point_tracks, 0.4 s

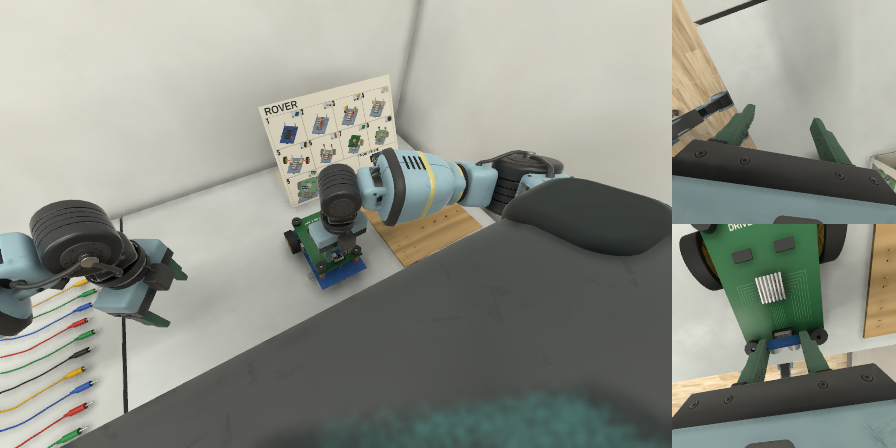R 4 66 594, 0 58 81, 88 -39 28, 43. L -309 138 470, 0 59 81, 1 -81 59, 78. Base. Camera 1372, 0 -59 -81
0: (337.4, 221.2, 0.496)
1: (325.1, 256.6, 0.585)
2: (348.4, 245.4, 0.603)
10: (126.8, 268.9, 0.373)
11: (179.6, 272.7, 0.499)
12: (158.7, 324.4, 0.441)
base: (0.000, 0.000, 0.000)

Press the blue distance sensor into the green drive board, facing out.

0: (337.5, 221.3, 0.495)
1: (323.1, 257.7, 0.583)
2: (350.3, 244.7, 0.603)
10: (126.8, 268.2, 0.373)
11: (179.5, 272.3, 0.499)
12: (158.6, 323.8, 0.442)
